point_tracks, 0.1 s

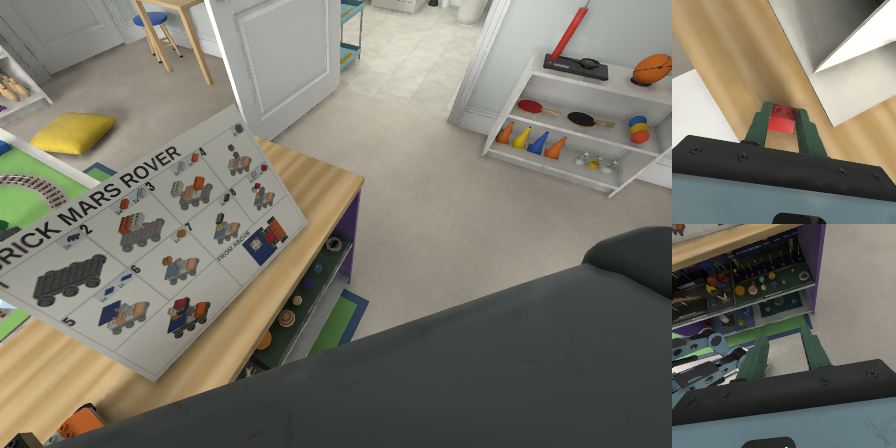R 349 121 428, -62 7 78, 53 -69 49, 41. L -497 117 559, 61 26 75, 31 79 -53, 32. Base. Camera 547, 0 -57 -82
0: (675.4, 313.5, 0.334)
1: (551.3, 315.5, 0.413)
2: (556.5, 283.6, 0.443)
10: (9.0, 271.6, 0.469)
11: (94.3, 290.5, 0.545)
12: (98.4, 268.1, 0.573)
base: (0.000, 0.000, 0.000)

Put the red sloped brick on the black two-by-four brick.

10: (9.1, 271.5, 0.469)
11: (95.7, 283.3, 0.553)
12: (97.3, 274.7, 0.564)
